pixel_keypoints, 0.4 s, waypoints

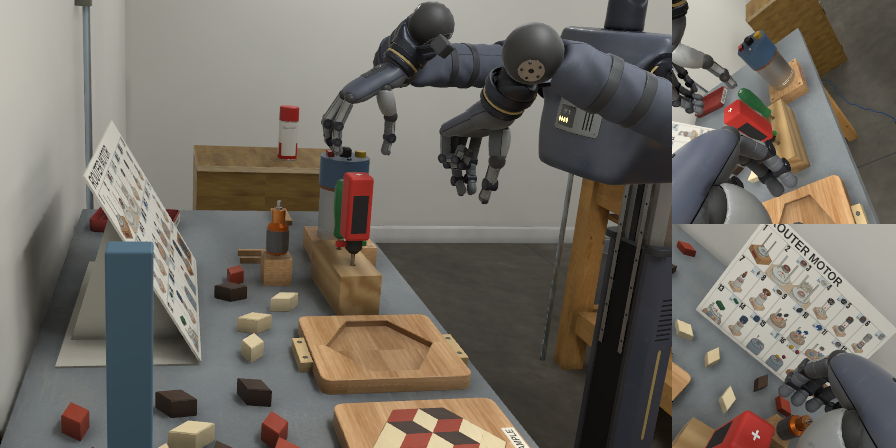R 42 -125 1277, -7 96 28, -96 1 -26, 65, tips 15 7 125, 21 87 126, 4 87 125, -12 88 122, -27 90 109. L 194 -48 1104, -7 96 28, 40 28 -87, 29, tips 15 -25 124, 23 -69 125, 7 -69 125, -10 -40 66, -21 -39 59. Base. Camera 509, 7 -96 -28

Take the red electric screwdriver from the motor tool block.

R526380520546488520493488519t500499500i500500500r500500500l500501500 L648319500649454498627440502t500500500i500500500m500500500r500500500l500500500
